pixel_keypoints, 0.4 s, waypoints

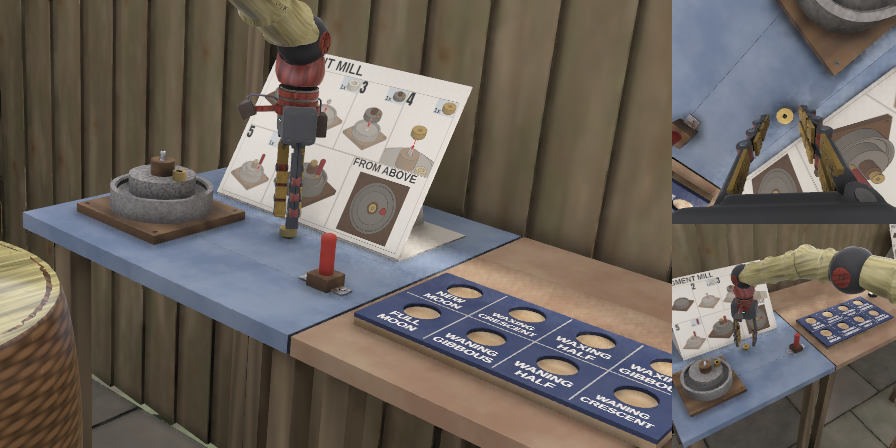R -75 -22 1559, -8 94 33, -17 -34 93, 48. Base. Camera 545, 8 -94 -33

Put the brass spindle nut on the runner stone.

R458392505455508505450486505 B500500500
